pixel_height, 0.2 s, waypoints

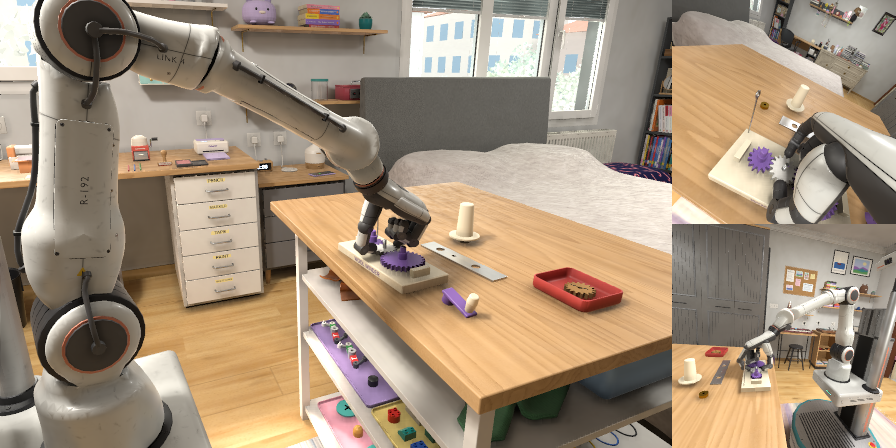R 105 365 913, -11 98 19, 88 1 47, 27, tips 23 32 155, 24 98 157, 9 64 89, -15 61 79, -31 59 72. Base. Camera 393, 0 32 95, 100 0 0

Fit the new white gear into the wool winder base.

R384250029499500500484t500507498i501494498m500500500r500501500l501499501 B500500500
